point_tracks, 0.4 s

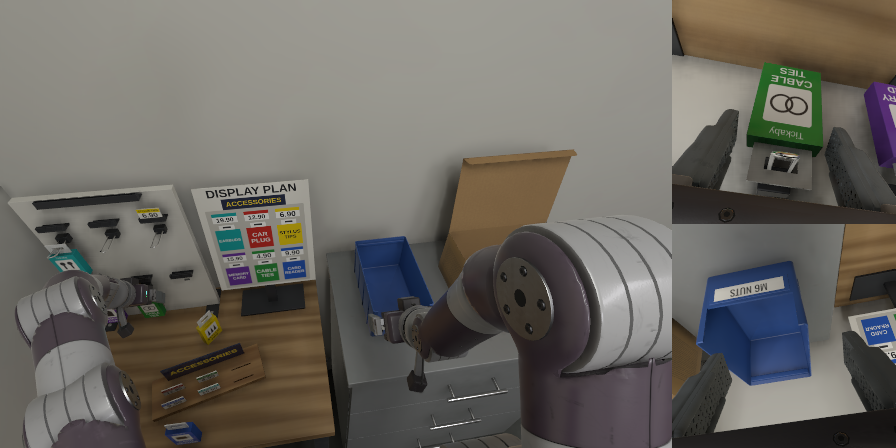R 126 194 680, -9 17 98, -99 10 -11, 94. L -537 214 937, -7 30 95, -99 10 -11, 74. Base. Camera 1653, 0 -73 -68
0: (415.1, 324.7, 0.563)
1: (422.9, 313.8, 0.686)
2: (369.0, 320.8, 0.674)
10: (122.3, 294.8, 0.822)
11: (127.6, 300.8, 0.931)
12: (162.5, 296.7, 0.942)
base: (0.000, 0.000, 0.000)

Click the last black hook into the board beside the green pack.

10: (105.6, 297.6, 0.764)
11: (113.1, 303.7, 0.873)
12: (150.1, 298.9, 0.884)
